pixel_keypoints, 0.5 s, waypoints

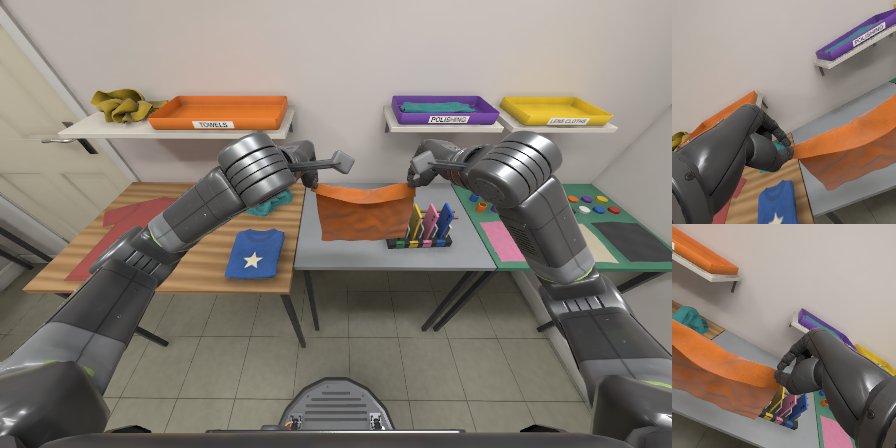R 167 -97 491, -17 35 92, -1 -94 35, 0, tips 15 39 124, 17 53 124, 7 45 67, -10 42 60, -22 41 54. L -48 -95 490, 17 35 92, 1 93 -36, 0, tips 16 -38 123, 17 -53 124, 6 -45 63, -10 -43 56, -22 -42 51. Base. Head 0 47. Camera 703, 0 -68 -73

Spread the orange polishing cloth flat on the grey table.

R609377505575439503574427504t500502499i500498499m500500500r500500500l501500499 L459378504477442501477426506t501492497i501507497m500501500r500501500l500500500 B500500500
